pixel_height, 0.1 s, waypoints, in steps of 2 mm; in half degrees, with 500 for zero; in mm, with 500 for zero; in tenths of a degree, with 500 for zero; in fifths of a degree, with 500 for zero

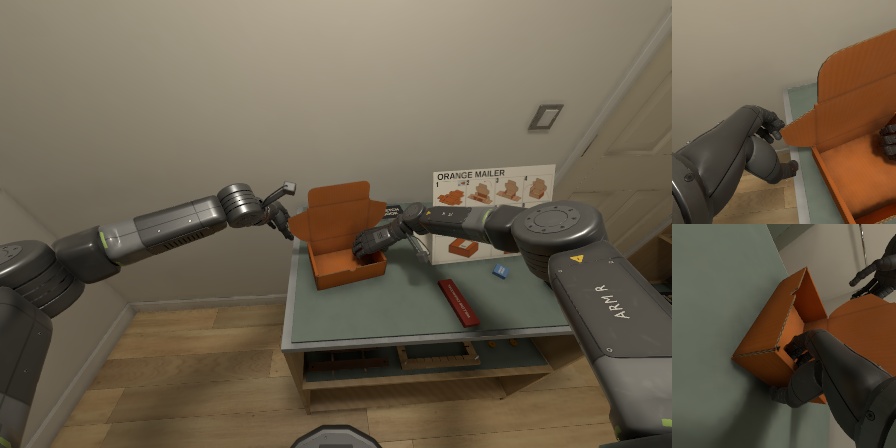R 109 569 511, -10 93 36, -97 -2 -23, 46, tips 15 15 124, 20 77 125, 4 75 125, -12 72 121, -28 74 109. L -137 438 492, 36 93 10, 27 0 -96, 44, tips 15 -18 124, 21 -76 125, 4 -76 126, -12 -77 121, -28 -79 109. Base. Head 0 38. Camera 1397, 0 65 76, 100 0 0

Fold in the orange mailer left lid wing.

R367256409502500497485t501505500i501499500m500500500r500500500l500500500 L295244471513494504501t499500500i500499500m500500500r500500500l500500500 B500500500 E496499
